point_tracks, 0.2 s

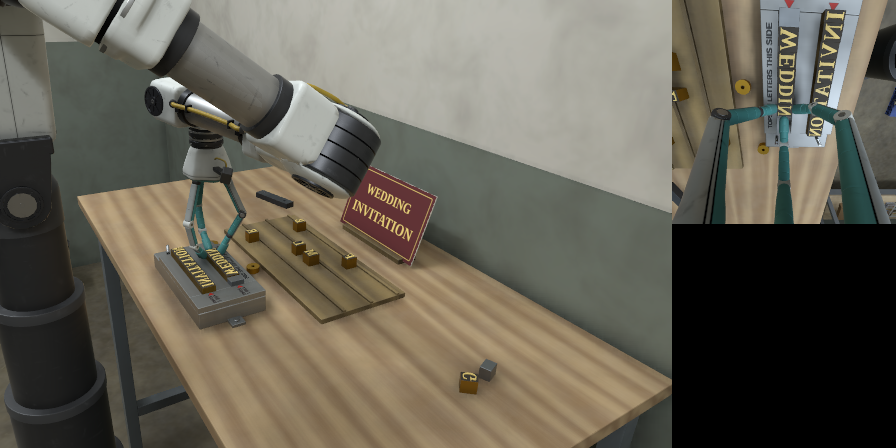R -238 48 1061, -5 92 38, -99 -1 -10, 16, tips 0 -17 200, 15 11 200, -7 4 196. Base. Camera 529, 3 -92 -40
0: (207.3, 188.5, 1.015)
1: (219.2, 248.3, 1.063)
2: (199.7, 248.1, 1.059)
3: (0.000, -0.017, 0.200)
4: (0.015, 0.011, 0.200)
5: (-0.007, 0.004, 0.196)
base: (0.000, 0.000, 0.000)

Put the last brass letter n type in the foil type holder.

0: (207.6, 188.8, 1.016)
1: (219.2, 248.6, 1.064)
2: (200.5, 248.4, 1.060)
